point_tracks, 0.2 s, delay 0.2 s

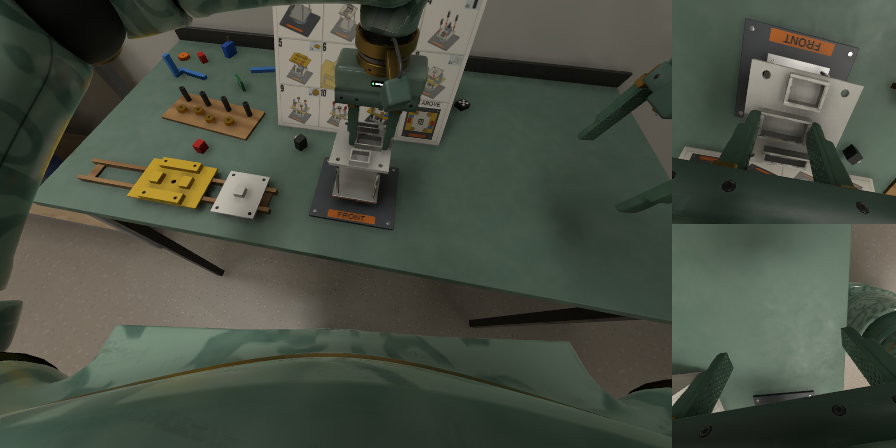R 359 -77 291, 0 44 90, -8 89 -44, 110. L 57 -145 380, 0 45 89, -98 -17 9, 46. Base. Head 2 64. Camera 424, 0 -45 -90
0: (774.8, 64.0, 0.183)
1: (590.8, 128.0, 0.319)
2: (637.2, 206.7, 0.262)
10: (381.5, 59.8, 0.273)
11: (349.4, 134.9, 0.383)
12: (388.1, 140.2, 0.377)
base: (0.000, 0.000, 0.000)
head: (0.034, 1.108)

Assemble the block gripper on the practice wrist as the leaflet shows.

0: (774.5, 64.0, 0.183)
1: (590.8, 128.1, 0.320)
2: (637.1, 206.7, 0.262)
10: (379.8, 70.8, 0.283)
11: (351.8, 141.2, 0.393)
12: (383.8, 145.6, 0.388)
